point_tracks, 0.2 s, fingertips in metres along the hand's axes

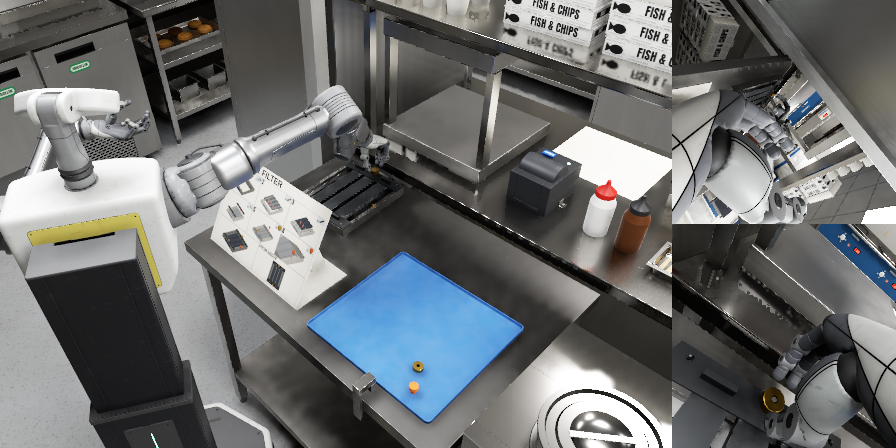R 129 -199 2036, 5 77 64, 72 -47 51, 34, tips 15 26 134, 26 76 135, 7 76 135, -11 45 68. L -615 -354 1854, 74 -57 -34, -65 -49 -59, 50, tips 13 -17 134, 26 -84 135, 7 -84 135, -11 -44 71. Base. Camera 2113, -5 -76 -65
0: (372.6, 133.7, 1.959)
1: (367.5, 167.7, 2.022)
2: (378.4, 160.9, 2.050)
3 thumb: (0.015, 0.026, 0.134)
4 index: (0.026, 0.076, 0.135)
5 middle: (0.007, 0.076, 0.135)
6 ring: (-0.011, 0.045, 0.068)
10: (111.9, 132.8, 1.895)
11: (126.2, 101.5, 1.833)
12: (145.4, 115.2, 1.874)
13 thumb: (0.013, -0.017, 0.134)
14 index: (0.026, -0.084, 0.135)
15 middle: (0.007, -0.084, 0.135)
16 ring: (-0.011, -0.044, 0.071)
base: (0.000, 0.000, 0.000)

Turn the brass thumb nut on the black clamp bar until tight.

0: (372.9, 133.7, 1.959)
1: (370.7, 168.6, 2.017)
2: (375.6, 159.8, 2.055)
3 thumb: (0.014, 0.026, 0.134)
5 middle: (0.007, 0.075, 0.135)
6 ring: (-0.011, 0.043, 0.071)
10: (112.0, 132.8, 1.894)
11: (126.2, 101.5, 1.833)
12: (145.4, 115.2, 1.874)
13 thumb: (0.013, -0.018, 0.134)
14 index: (0.026, -0.085, 0.135)
15 middle: (0.007, -0.085, 0.135)
